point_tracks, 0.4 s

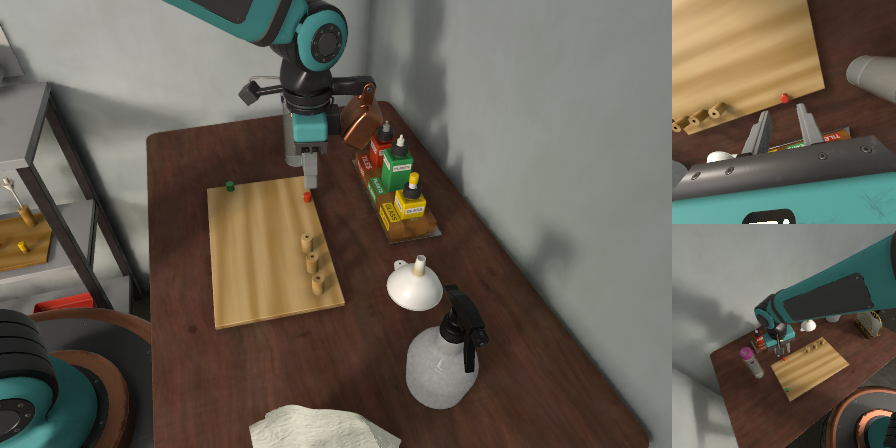R -42 -84 731, -2 72 69, -11 -69 72, 36. Camera 522, 2 -72 -70
0: (307.3, 104.3, 0.648)
1: (310.2, 182.0, 0.711)
2: (307.9, 160.9, 0.752)

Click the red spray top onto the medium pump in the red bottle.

0: (303.5, 110.8, 0.656)
1: (306.8, 186.8, 0.720)
2: (304.6, 165.5, 0.760)
